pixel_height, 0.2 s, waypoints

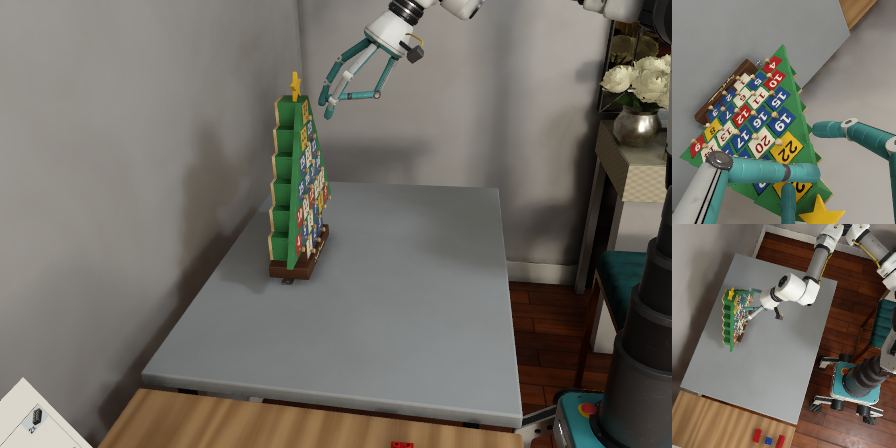R -13 315 1042, -59 81 -4, -80 -59 -6, 62, tips 0 30 179, 32 19 200, -37 27 200. Camera 653, -2 47 88, 100 5 0

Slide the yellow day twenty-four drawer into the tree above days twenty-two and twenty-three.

R362111349500500500496t500500500i500499500m504493499
